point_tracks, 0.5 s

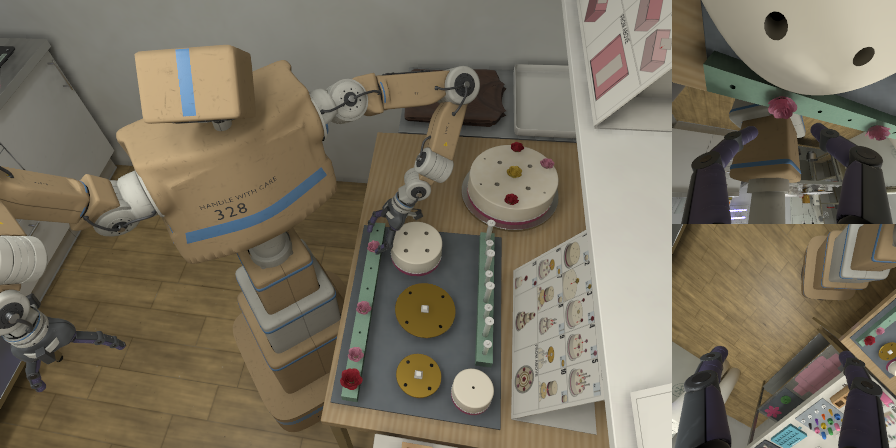R -461 253 915, 11 58 81, 87 -45 20, 126, tips 0 -74 146, 0 74 147. L 112 44 1473, -42 63 65, 25 77 -58, 62, tips 0 40 146, 0 -39 146. Base. Camera 1322, -11 -58 -81
0: (40.3, 337.0, 0.818)
1: (38.6, 384.3, 0.901)
2: (117.6, 343.4, 0.930)
3: (0.000, -0.074, 0.146)
4: (0.000, 0.074, 0.147)
10: (394.3, 211.5, 1.395)
11: (377.8, 249.5, 1.449)
12: (369.6, 227.2, 1.497)
13: (0.000, 0.040, 0.146)
14: (0.000, -0.039, 0.146)
base: (0.000, 0.000, 0.000)

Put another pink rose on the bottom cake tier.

0: (40.4, 337.0, 0.819)
1: (38.7, 384.3, 0.901)
2: (117.7, 343.3, 0.930)
10: (394.2, 216.0, 1.416)
11: (377.5, 251.7, 1.474)
12: (370.4, 232.7, 1.515)
13: (0.000, 0.033, 0.146)
14: (0.000, -0.034, 0.146)
